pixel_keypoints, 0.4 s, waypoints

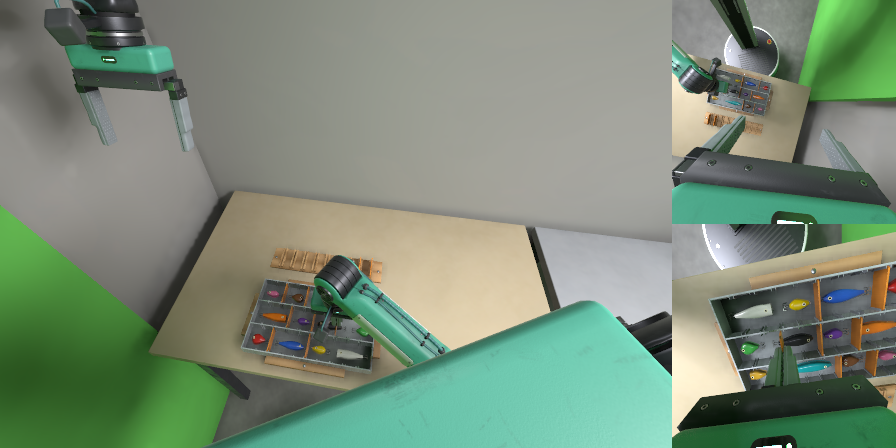R 2 239 754, 0 64 77, -99 -13 10, 1. L -281 -127 452, -5 82 57, -100 -9 4, 110. Base. Head -19 50. Camera 1648, 0 -63 -77

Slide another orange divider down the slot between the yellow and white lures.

R496649457499678462494677461 L283233501270367501354376501 B500500500
